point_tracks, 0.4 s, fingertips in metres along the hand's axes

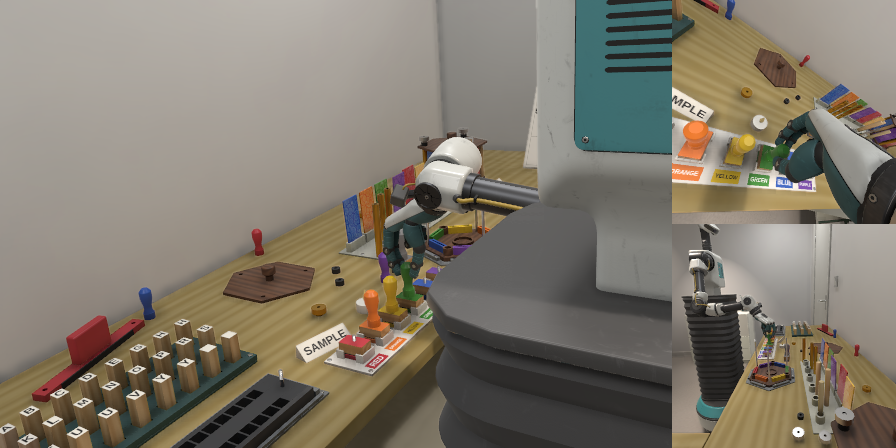R 124 78 1190, 10 94 32, -62 -19 76, 15, tips 15 32 124, 24 61 125, 6 62 125, -10 40 61, -21 40 55. Base. Camera 546, -10 -94 -32
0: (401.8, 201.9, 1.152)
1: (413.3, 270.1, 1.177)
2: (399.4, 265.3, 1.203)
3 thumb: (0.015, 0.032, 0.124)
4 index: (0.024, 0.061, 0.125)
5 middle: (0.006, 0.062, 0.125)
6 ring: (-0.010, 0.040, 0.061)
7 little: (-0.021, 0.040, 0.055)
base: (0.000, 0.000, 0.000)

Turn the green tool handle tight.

0: (401.8, 204.3, 1.154)
1: (407.7, 272.1, 1.182)
2: (406.2, 267.8, 1.201)
3 thumb: (0.018, 0.056, 0.115)
4 index: (0.022, 0.049, 0.121)
5 middle: (0.006, 0.049, 0.120)
6 ring: (-0.010, 0.041, 0.058)
7 little: (-0.021, 0.041, 0.053)
